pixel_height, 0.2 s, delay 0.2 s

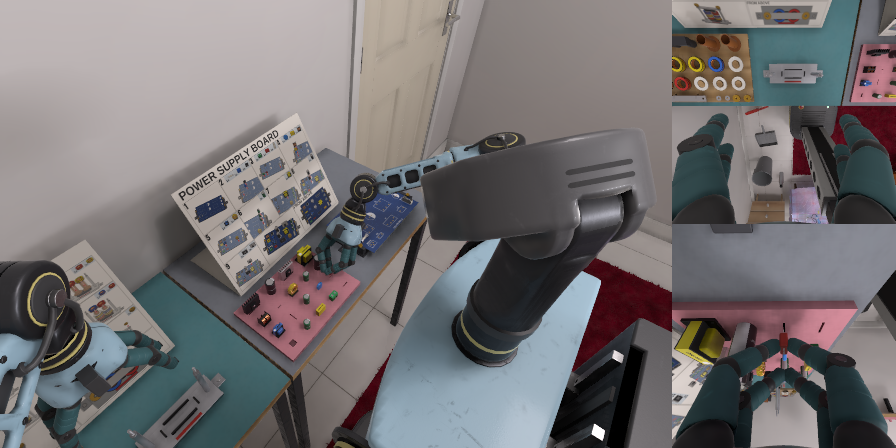R -3 761 557, -37 80 -48, 80 0 -60, 4, tips 18 -10 130, 19 10 131, -19 6 130, -19 -5 130. L -269 495 164, 0 100 0, 61 0 79, 112, tips 19 66 131, 19 -66 131, -19 -66 131, -19 66 131. Base. Camera 814, 1 73 68, 100 -2 0

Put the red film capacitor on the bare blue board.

R330263068500500500496t500510496i500484492m500486493r500514492 L116392319 B500500500
